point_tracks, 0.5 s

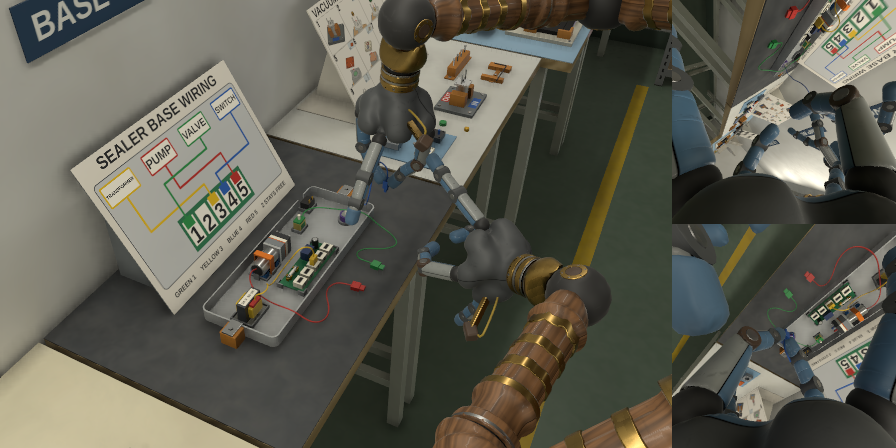R 88 -81 1157, -4 74 67, -89 -33 31, 2, tips 0 -11 179, 140 0 160, 0 11 180, -141 0 160. L 174 28 1119, -50 -23 83, -84 37 -40, 27, tips 0 24 162, 146 0 157, 0 -23 163, -144 0 160. Base. Camera 873, -1 -77 -64
0: (393.9, 115.8, 1.077)
1: (392.7, 177.4, 1.154)
2: (380.7, 173.3, 1.161)
3: (0.000, -0.011, 0.179)
4: (0.140, 0.000, 0.160)
5: (0.000, 0.011, 0.180)
6: (-0.141, 0.000, 0.160)
10: (490.9, 260.3, 1.019)
11: (429.4, 245.4, 1.110)
12: (451.7, 234.5, 1.129)
13: (0.000, 0.024, 0.162)
14: (0.146, 0.000, 0.157)
15: (0.000, -0.023, 0.163)
16: (-0.144, 0.000, 0.160)
base: (0.000, 0.000, 0.000)

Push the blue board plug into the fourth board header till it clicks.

0: (392.3, 118.1, 1.079)
1: (390.5, 179.3, 1.156)
2: (379.9, 175.6, 1.163)
3: (0.000, 0.011, 0.166)
4: (0.141, 0.000, 0.160)
5: (0.000, -0.021, 0.157)
10: (471.7, 254.3, 1.024)
11: (411.4, 255.9, 1.116)
12: (432.4, 243.9, 1.138)
14: (0.146, 0.000, 0.158)
15: (0.000, -0.024, 0.162)
16: (-0.147, 0.000, 0.157)
